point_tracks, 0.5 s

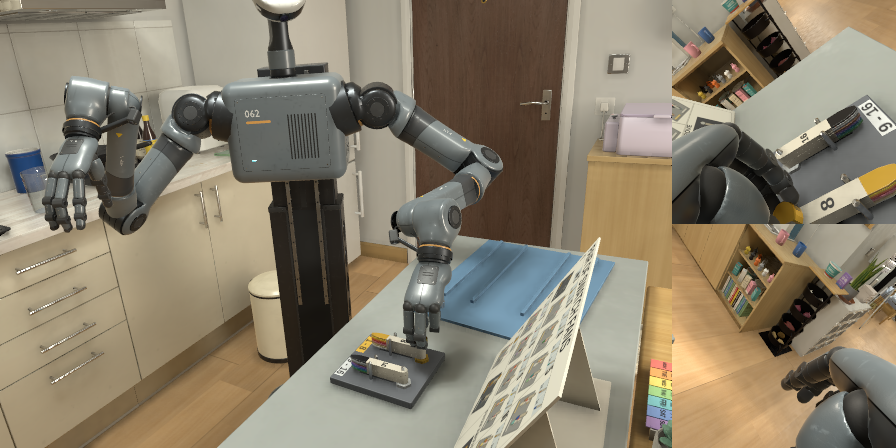R -448 -23 950, 8 94 35, -9 35 -93, 96, tips 17 -13 122, 29 106 123, 6 107 125, -18 107 121. L 154 206 954, 8 94 34, 37 -34 86, 14, tips 17 -32 123, 25 -62 124, 6 -64 124, -13 -42 57. Base. Camera 596, -7 -94 -34
0: (73.5, 146.0, 0.908)
1: (106.0, 200.7, 1.004)
2: (72.5, 221.7, 0.896)
3: (0.017, -0.013, 0.122)
4: (0.029, 0.106, 0.123)
5: (0.006, 0.107, 0.125)
6: (-0.018, 0.107, 0.121)
10: (416.9, 275.8, 0.914)
11: (420.8, 329.9, 0.969)
12: (416.5, 339.8, 0.939)
13: (0.017, -0.032, 0.123)
14: (0.025, -0.062, 0.124)
15: (0.006, -0.064, 0.124)
16: (-0.013, -0.042, 0.057)
base: (0.000, 0.000, 0.000)

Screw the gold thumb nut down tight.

0: (73.7, 146.0, 0.908)
1: (106.0, 200.8, 1.004)
2: (72.6, 221.7, 0.896)
10: (419.1, 276.1, 0.913)
11: (424.9, 333.1, 0.958)
12: (416.0, 336.6, 0.950)
13: (0.018, -0.047, 0.118)
14: (0.024, -0.054, 0.121)
15: (0.006, -0.056, 0.121)
